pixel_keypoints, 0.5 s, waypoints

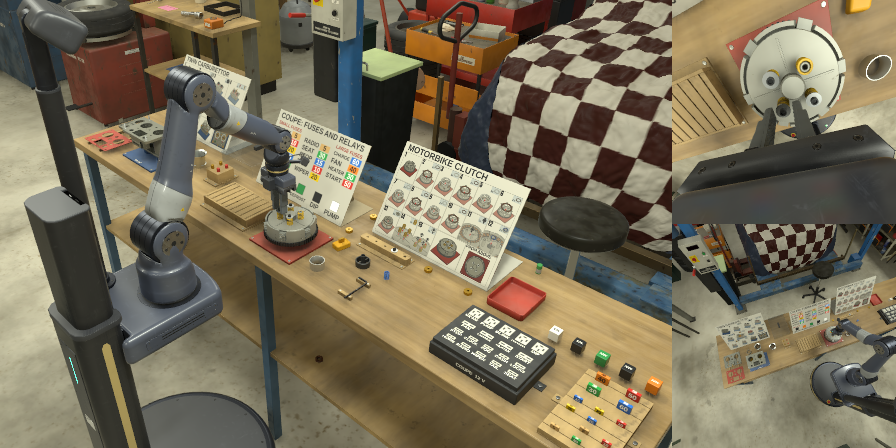R -167 -50 1871, 0 84 55, 67 41 -62, 27. Base. Camera 1099, 0 -84 -55

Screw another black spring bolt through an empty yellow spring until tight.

R441422500435476490451473511 B500500500
